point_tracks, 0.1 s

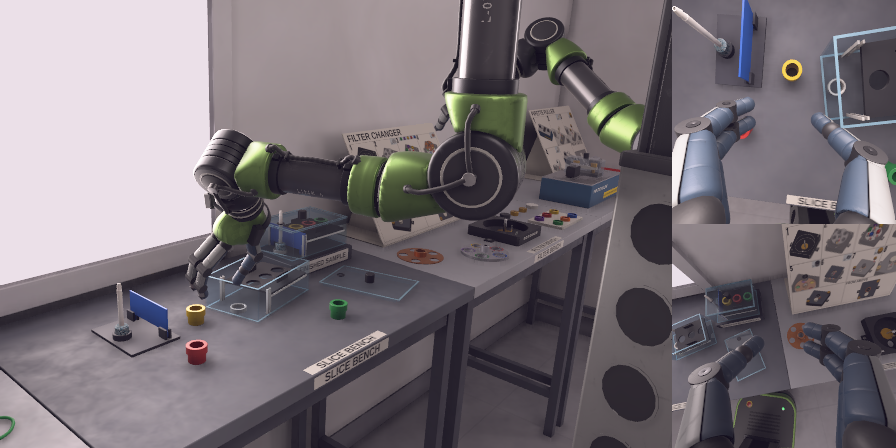R 239 -209 1257, -49 55 68, 74 -16 66, 43, tips 0 -31 146, 12 29 147, -12 29 147. L -189 94 989, -38 82 43, 64 -10 76, 62, tips 0 39 145, 12 -40 147, -12 -39 147. Camera 478, 4 -96 -28
0: (487.8, 81.8, 1.176)
1: (440.3, 123.2, 1.237)
2: (458.8, 121.7, 1.278)
3: (0.000, -0.031, 0.146)
4: (0.012, 0.029, 0.147)
5: (-0.012, 0.029, 0.147)
10: (241.9, 219.8, 0.938)
11: (238.2, 276.1, 1.021)
12: (199.0, 284.9, 0.958)
13: (0.000, 0.039, 0.145)
14: (0.012, -0.040, 0.147)
15: (-0.012, -0.039, 0.147)

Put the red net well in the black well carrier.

3: (0.000, -0.031, 0.145)
4: (0.012, 0.030, 0.147)
5: (-0.012, 0.030, 0.147)
10: (237.0, 239.8, 0.892)
11: (224.0, 293.4, 0.972)
12: (189.6, 298.9, 0.925)
13: (0.000, 0.032, 0.145)
14: (0.012, -0.032, 0.147)
15: (-0.012, -0.032, 0.147)
